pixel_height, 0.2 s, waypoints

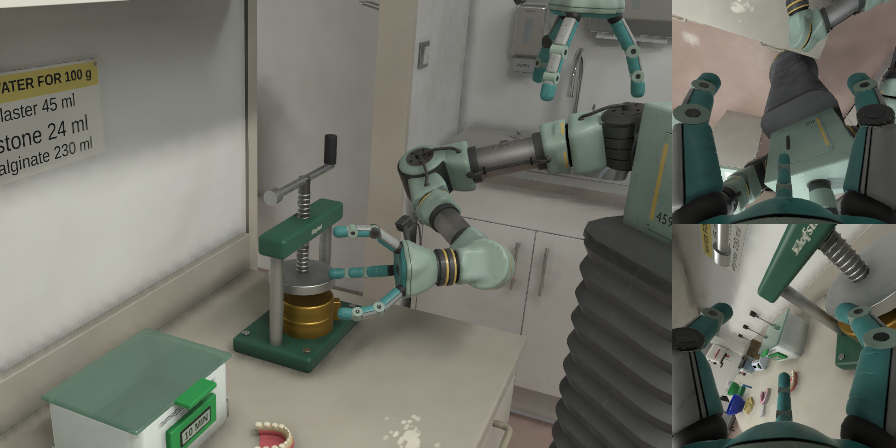R 26 473 1028, -99 4 -12, 3 100 7, 124, tips 0 -70 147, 61 35 146, -61 35 146. L 331 158 985, 0 100 0, -33 0 94, 142, tips 0 82 147, 71 -41 147, -71 -41 147. Camera 643, 1 36 93, 100 -4 0

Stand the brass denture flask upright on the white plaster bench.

R348286129501503503501i500500500m500500500 L573083485500500500500
